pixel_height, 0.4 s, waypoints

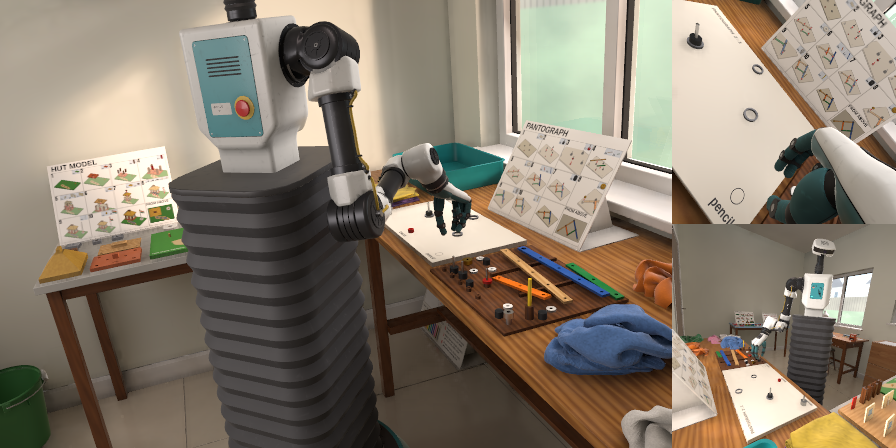R 232 546 1394, -6 100 -7, 83 9 56, 28, tips 15 26 124, 23 69 126, 7 69 125, -10 40 66, -21 39 60. Base. Camera 634, -4 34 94, 99 12 0

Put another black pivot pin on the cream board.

R452246078507537492501t500500500m500500500r500500500l500500500 B500500500
